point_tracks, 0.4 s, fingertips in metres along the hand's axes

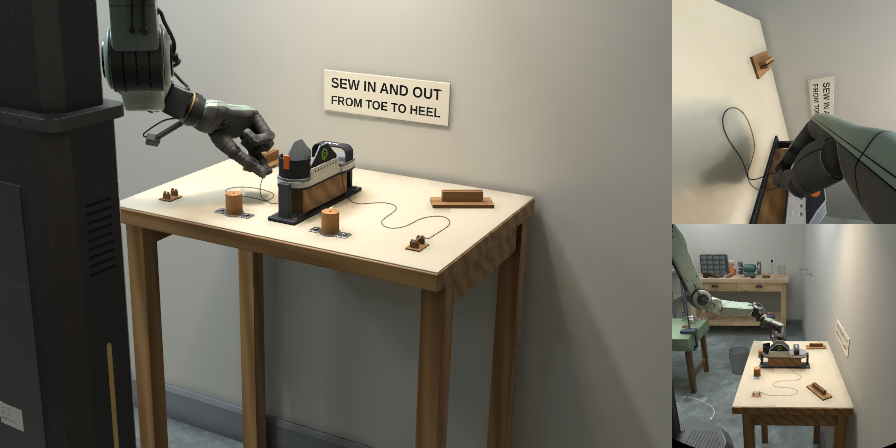R -142 -110 1889, 63 77 -5, 55 -39 74, 0, tips 20 47 149, 22 62 150, 8 52 84, -14 49 75. Base. Camera 1380, 1 -95 -33
0: (223.9, 119.3, 1.896)
1: (259.1, 168.3, 1.882)
2: (265.2, 164.8, 1.897)
3 thumb: (0.020, 0.047, 0.149)
4 index: (0.022, 0.062, 0.150)
5 middle: (0.008, 0.052, 0.084)
6 ring: (-0.014, 0.049, 0.075)
base: (0.000, 0.000, 0.000)

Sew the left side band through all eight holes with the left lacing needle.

0: (223.9, 119.3, 1.896)
1: (258.5, 168.7, 1.881)
2: (265.8, 164.4, 1.898)
3 thumb: (0.020, 0.041, 0.149)
4 index: (0.021, 0.073, 0.150)
5 middle: (0.008, 0.052, 0.089)
6 ring: (-0.014, 0.049, 0.079)
